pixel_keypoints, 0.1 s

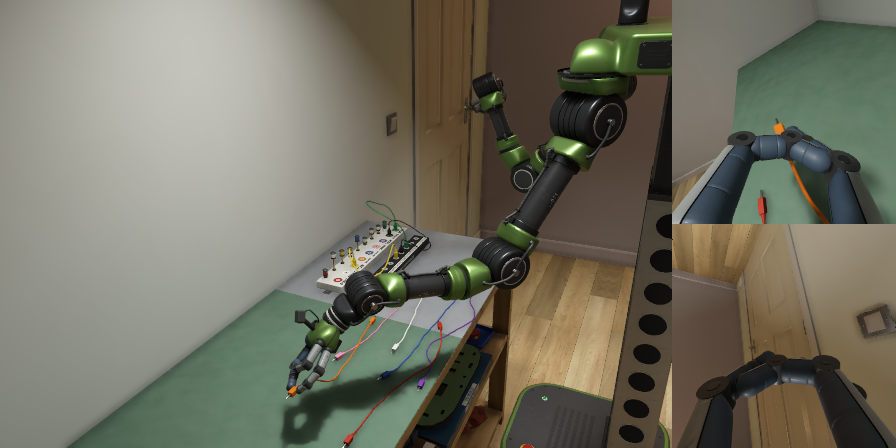R 556 -437 2010, -12 18 98, -99 3 -13, 0, tips 0 -17 145, 12 -21 97, -12 20 147. L -83 323 1054, -49 72 -49, -52 21 83, 0, tips 0 9 146, 12 21 97, -12 -10 144. Base. Camera 1624, -7 -92 -39

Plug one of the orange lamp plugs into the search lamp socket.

R655311500645330500640330500t500500500i500500500m500500499 L497623507461689509464687508t500489495i500500500m500518492 B500500500
